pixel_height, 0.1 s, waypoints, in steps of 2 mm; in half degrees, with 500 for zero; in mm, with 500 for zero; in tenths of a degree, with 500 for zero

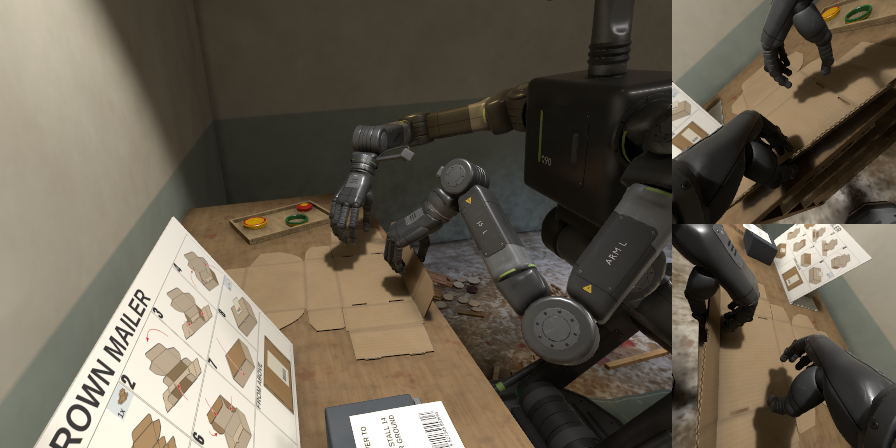R 31 397 887, 0 100 -2, -50 -2 -86, 61, tips 15 12 124, 21 83 125, 4 93 126, -12 84 122, -27 83 109. L 125 430 785, 0 99 10, 100 0 -5, 17, tips 15 -24 124, 21 -54 126, 4 -57 125, -12 -54 122, -28 -56 109. Base. Camera 1277, -2 39 92, 100 6 0

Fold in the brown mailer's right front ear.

R373220445499507499492t500501500i500498500m500488500r500498500 L404265420500500500496t500500500i500505500m500504500r500503500l500503500 B500500500
